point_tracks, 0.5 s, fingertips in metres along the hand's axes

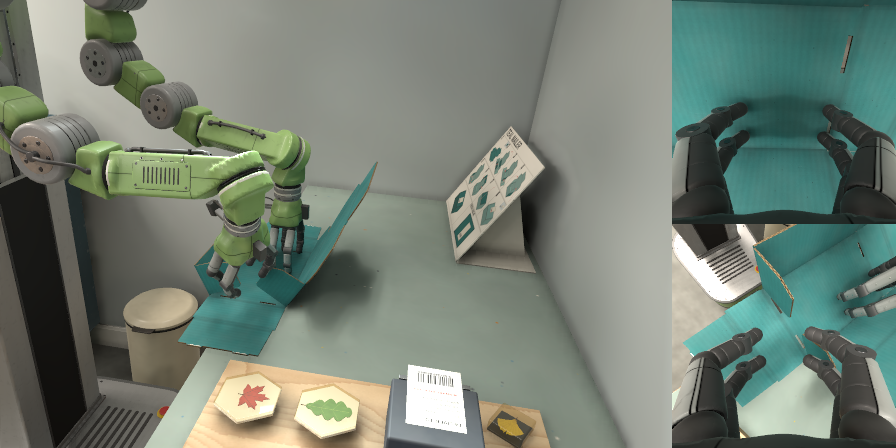R -173 96 916, -13 64 75, 67 -50 54, 46, tips 19 -31 146, 18 31 147, -18 31 146, -18 -31 147. L -115 77 1141, -6 91 41, 17 -39 90, 84, tips 18 51 146, 18 -49 146, -18 -50 146, -18 50 147. Base. Camera 1381, 7 -91 -41
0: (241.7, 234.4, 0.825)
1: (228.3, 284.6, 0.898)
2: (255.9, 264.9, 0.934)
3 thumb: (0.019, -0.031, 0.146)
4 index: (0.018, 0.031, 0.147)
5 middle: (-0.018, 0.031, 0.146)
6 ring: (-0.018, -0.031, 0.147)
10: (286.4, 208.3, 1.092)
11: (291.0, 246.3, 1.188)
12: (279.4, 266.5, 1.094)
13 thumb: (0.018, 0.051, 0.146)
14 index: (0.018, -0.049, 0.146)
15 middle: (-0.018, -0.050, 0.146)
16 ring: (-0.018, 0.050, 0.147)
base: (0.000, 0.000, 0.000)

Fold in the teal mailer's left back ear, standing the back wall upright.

0: (244.1, 213.4, 0.861)
1: (233.9, 275.1, 0.906)
2: (252.5, 255.3, 0.957)
3 thumb: (0.019, -0.032, 0.146)
4 index: (0.018, 0.032, 0.146)
6 ring: (-0.018, -0.031, 0.146)
10: (285.2, 213.6, 1.099)
11: (288.6, 252.4, 1.188)
12: (278.3, 269.8, 1.107)
13 thumb: (0.018, 0.051, 0.147)
14 index: (0.018, -0.037, 0.147)
15 middle: (-0.018, -0.050, 0.147)
16 ring: (-0.018, 0.032, 0.147)
